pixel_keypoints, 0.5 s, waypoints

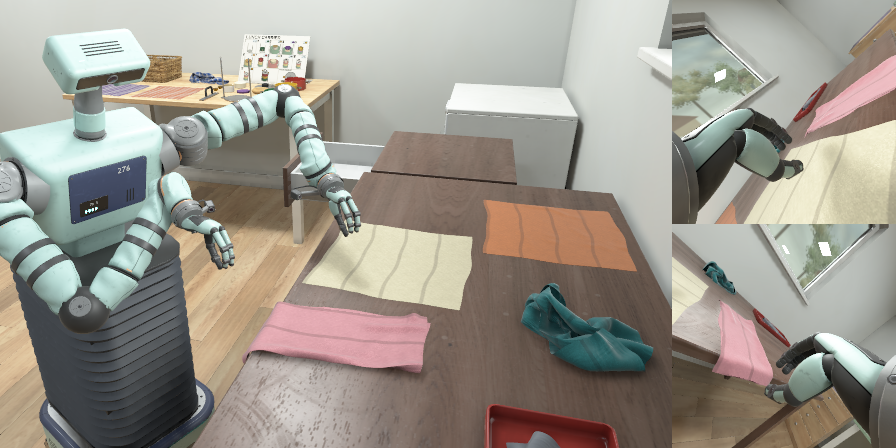R -226 78 1105, 34 94 4, 59 -18 -78, 27, tips 13 20 104, 17 59 105, 4 59 105. L 29 13 1251, 28 95 -12, -38 22 90, 26, tips 13 -20 104, 18 -59 105, 3 -59 106. Base. Camera 1437, 0 -90 -43

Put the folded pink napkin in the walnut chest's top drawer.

R367473500384558498393554502t500500500i500499500m500500500 L497433501t500500500i500500500m500500500 B517362638
